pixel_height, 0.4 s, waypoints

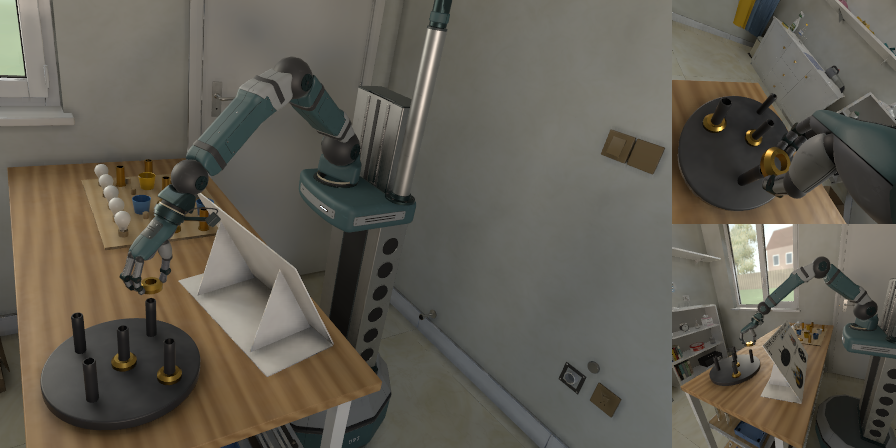R -302 633 889, 0 100 0, -58 0 -81, 40, tips 15 16 124, 21 72 125, 4 71 125. Base. Camera 796, 6 44 89, 99 -14 0

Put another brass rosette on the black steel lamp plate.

R149309095503500497485t500518497i500490498m501493498 B500500500
